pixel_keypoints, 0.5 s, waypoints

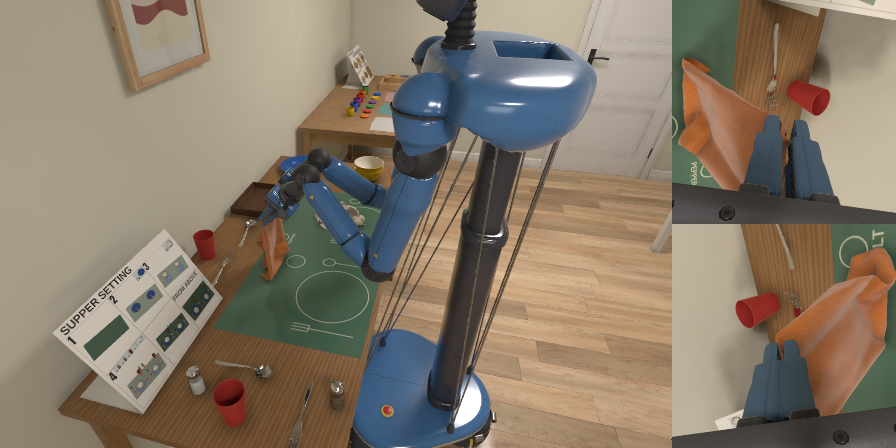R -197 -81 1351, -65 52 55, 72 66 22, 3. L -227 -15 1256, -64 53 56, -73 -65 -22, 10. Base. Camera 1719, -1 -83 -56

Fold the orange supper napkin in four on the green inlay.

R470450510451481512454485510 L459479512438509514443515511 B500500500
